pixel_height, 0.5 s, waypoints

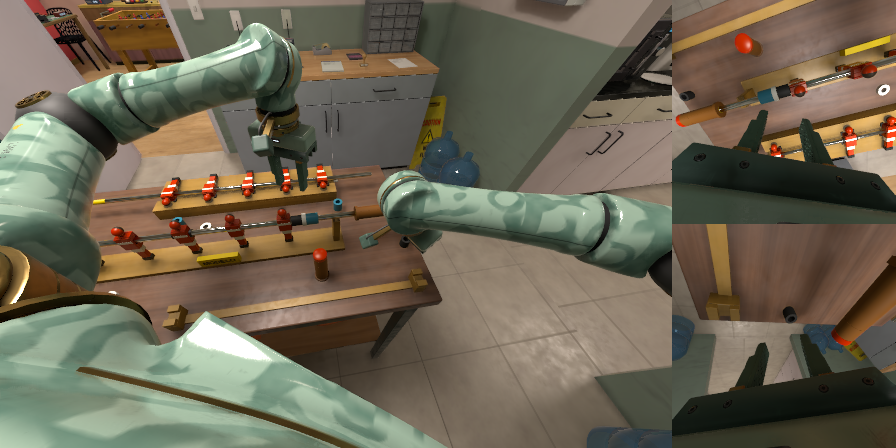R 174 411 310, 33 86 38, -59 -12 79, 45. L -95 310 375, 0 100 -1, -94 0 35, 45. Base. Head 25 50. Camera 522, 0 77 64, 100 0 0

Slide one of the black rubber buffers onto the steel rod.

R402236091493476488500 L291180212500500500501 B500500500 E499500
